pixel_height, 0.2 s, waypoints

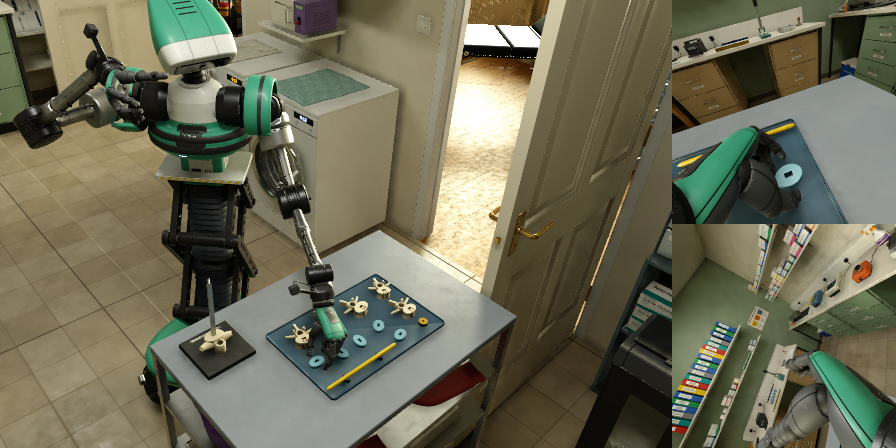R -376 489 1203, 94 -10 -32, -29 24 -92, 96, tips 15 -12 123, 21 106 124, 4 106 125, -13 107 122, -28 104 102. L 6 1167 1090, -29 92 -27, -69 -1 73, 30, tips 15 -16 124, 15 -78 125, 6 -44 74, -10 -40 66, -22 -39 60. Base. Camera 1190, 3 56 83, 100 -5 0

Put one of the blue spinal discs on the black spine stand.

R149090701 L317359016500499500501t500500500i500500500m500500500r500500500l501500500 B500500500
